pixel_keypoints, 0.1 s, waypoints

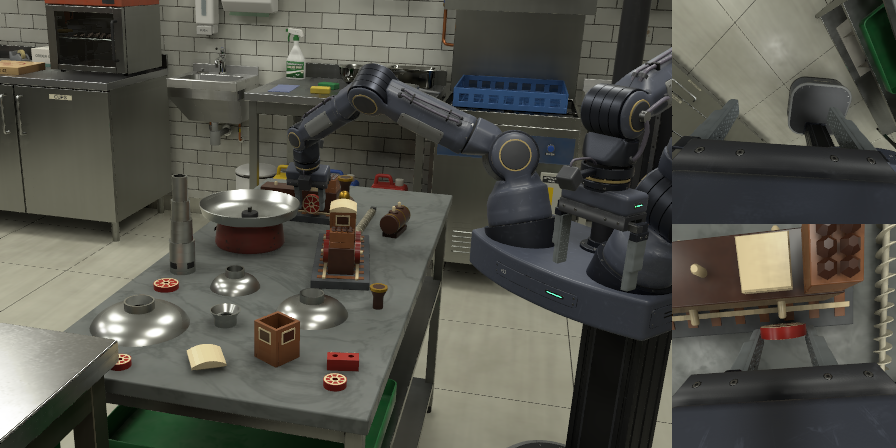R -68 -54 2085, 6 79 61, 97 10 -22, 51. L 366 62 1085, -3 95 31, -54 -28 79, 110. Base. Camera 1441, 3 -95 -31

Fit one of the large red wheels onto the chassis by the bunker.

R471417501464469501485472502 L766442500 B500500500
